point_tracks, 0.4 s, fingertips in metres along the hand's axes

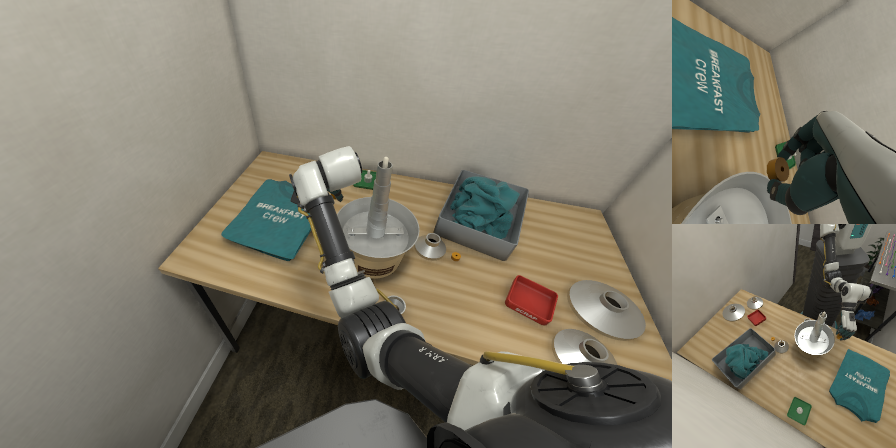R -1 -84 781, 26 46 85, -47 -71 53, 13, tips 14 27 124, 16 65 125, 7 45 63, -10 43 56, -22 42 51. Base. Head -23 46. Camera 750, 0 -70 -72
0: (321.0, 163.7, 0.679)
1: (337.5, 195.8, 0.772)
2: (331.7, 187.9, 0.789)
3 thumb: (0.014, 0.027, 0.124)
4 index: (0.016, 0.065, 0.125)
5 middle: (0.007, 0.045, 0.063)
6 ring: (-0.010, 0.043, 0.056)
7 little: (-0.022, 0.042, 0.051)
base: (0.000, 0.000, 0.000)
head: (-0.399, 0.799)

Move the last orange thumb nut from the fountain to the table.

0: (312.6, 171.0, 0.670)
1: (325.4, 199.3, 0.773)
2: (320.1, 195.3, 0.781)
3 thumb: (0.016, 0.038, 0.121)
4 index: (0.017, 0.055, 0.123)
5 middle: (0.007, 0.044, 0.063)
7 little: (-0.021, 0.041, 0.051)
head: (-0.397, 0.799)
